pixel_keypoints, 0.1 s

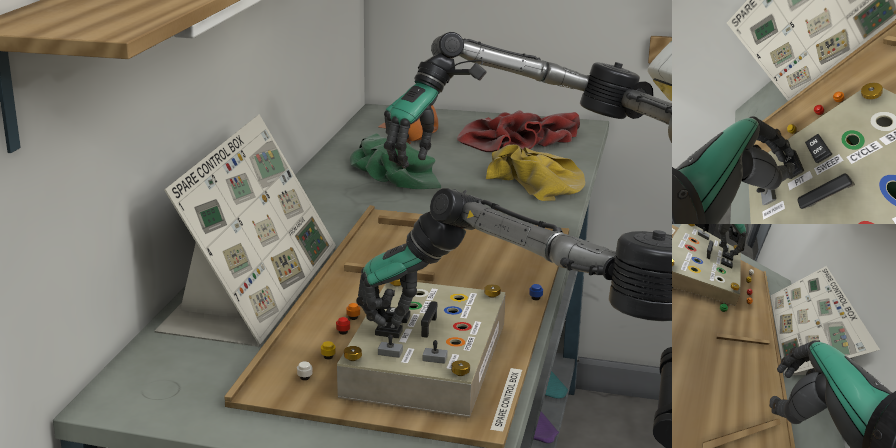R 146 -129 2154, 2 92 39, -77 26 -58, 37, tips 15 21 124, 23 72 125, 6 73 125, -10 40 66, -21 39 60. L 82 142 1723, 2 92 39, 96 10 -27, 7, tips 14 -36 124, 23 -57 125, 7 -58 125, -10 -40 66, -21 -39 60. Base. Camera 898, -2 -92 -38

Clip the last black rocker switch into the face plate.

R573311500585394501561405499t500500500i500500500m500501500r500500500l500500499 L551550504561657504542653504t501500500i500499501m500499500r500500500l500499499 B500500500
